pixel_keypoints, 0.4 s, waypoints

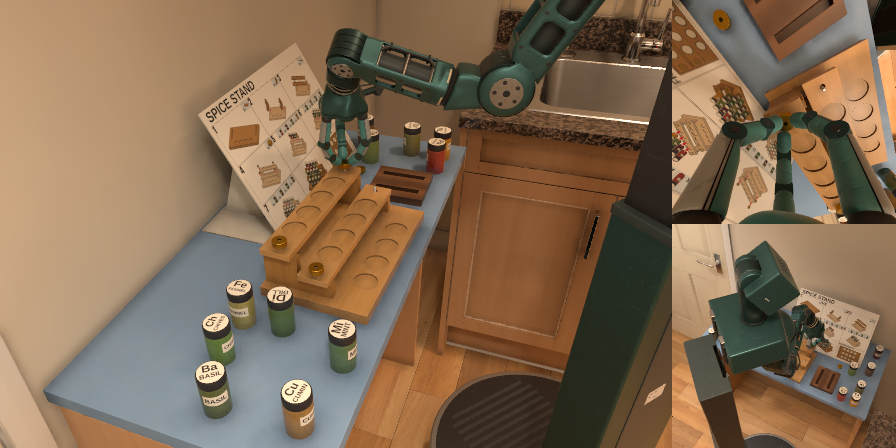R 16 -137 1153, 2 82 57, 14 56 -81, 13, tips 0 -11 152, 15 9 154, -14 8 152. Base. Camera 680, -3 -82 -57

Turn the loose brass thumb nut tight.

R506310497509388499506402495t500498501i500499500m500500500 B500500500
